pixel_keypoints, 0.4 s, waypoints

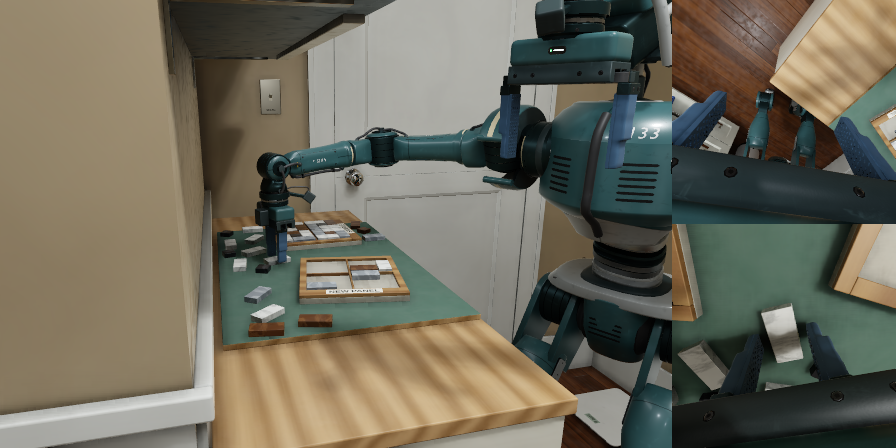R -141 71 1170, 1 97 26, 54 21 -82, 45. L 248 -81 550, 1 97 25, -64 -19 74, 110. Base. Camera 398, -1 -97 -25

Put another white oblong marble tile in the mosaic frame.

R438471501434539500446549500 L731222500 B500500500
